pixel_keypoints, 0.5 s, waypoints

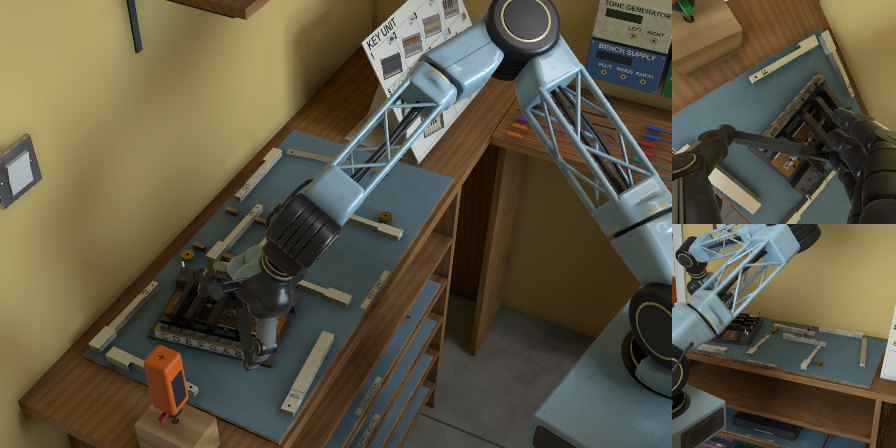R -164 159 1473, -43 54 73, -38 -84 39, 118, tips 0 -74 176, 30 68 178, 0 67 179, -30 73 178. Camera 1223, 0 -75 -67

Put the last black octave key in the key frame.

R442560556390642540405545553t500504501i500500500m500500500r500494501
